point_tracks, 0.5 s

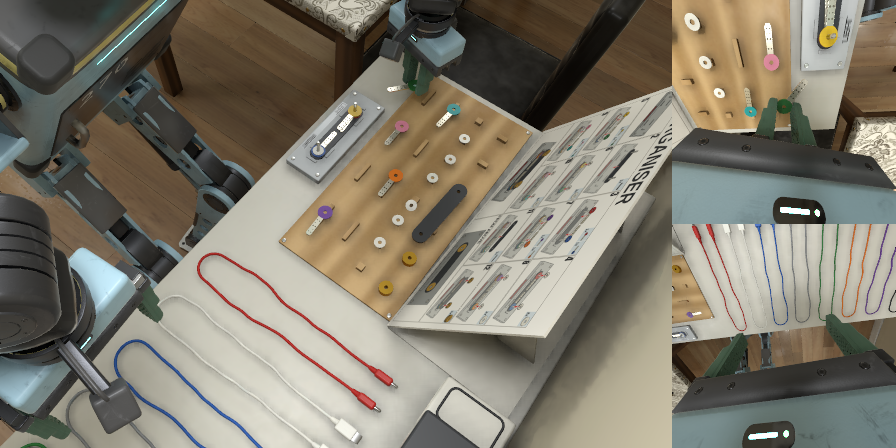R -201 123 541, -2 46 89, -53 75 -39, 110. L 124 -222 968, -2 47 88, -59 -72 36, 20. Base. Camera 813, 2 -46 -89
0: (49.1, 320.6, 0.434)
1: (151.7, 304.5, 0.567)
2: (49.5, 430.3, 0.516)
10: (426.7, 21.7, 0.862)
11: (406.9, 71.7, 0.975)
12: (423.3, 88.0, 0.961)
base: (0.000, 0.000, 0.000)

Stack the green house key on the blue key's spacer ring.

0: (49.2, 320.5, 0.434)
1: (151.8, 304.4, 0.567)
2: (49.6, 430.2, 0.516)
10: (388.6, 39.5, 0.846)
11: (383.7, 88.1, 0.960)
12: (378.0, 104.9, 0.944)
